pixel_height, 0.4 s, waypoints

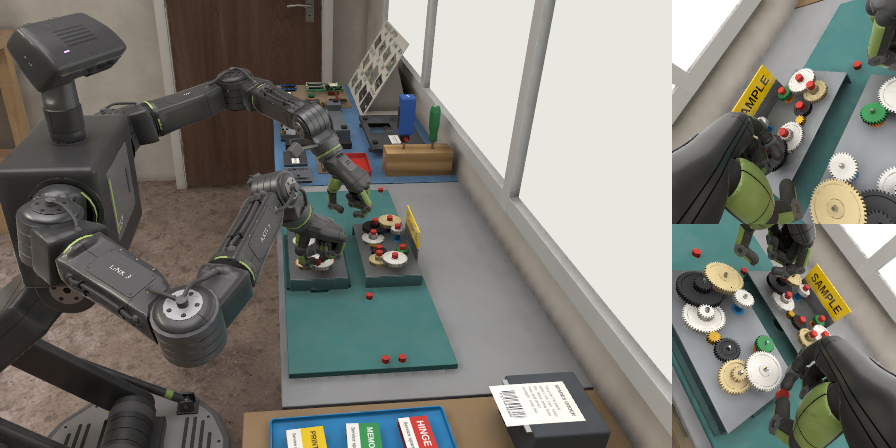R -22 644 977, -1 100 0, 81 1 59, 2, tips 18 34 106, 19 57 108, 7 45 63, -10 43 56, -22 42 51. L 39 632 1158, -1 100 -1, -89 0 46, 12, tips 17 -28 106, 17 -66 108, 6 -43 74, -10 -40 66, -21 -39 59. Base. Camera 715, 1 49 87, 100 -2 0

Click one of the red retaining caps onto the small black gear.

R309247066500500500499t501504498i501493496m500500501r500499500l501499501 L360201074500492499499t500500501i500500500m500500500r500500500l500500500 B500500500
